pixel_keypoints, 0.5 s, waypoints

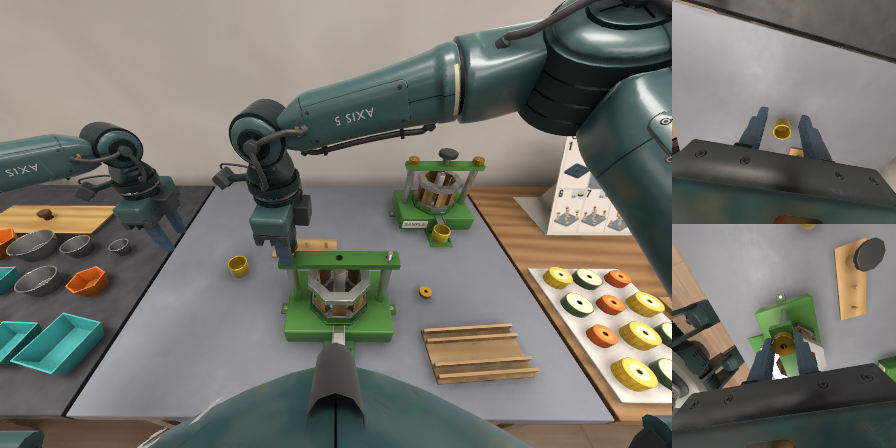R -83 48 420, 0 74 68, 8 -67 73, 27. L -353 27 523, 0 73 68, 1 -68 73, 44. Base. Head 0 43. Camera 527, 0 -73 -68

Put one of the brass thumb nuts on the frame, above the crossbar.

R440455498446540537457537465 L307450502345502501330534501 B500500500 E498500
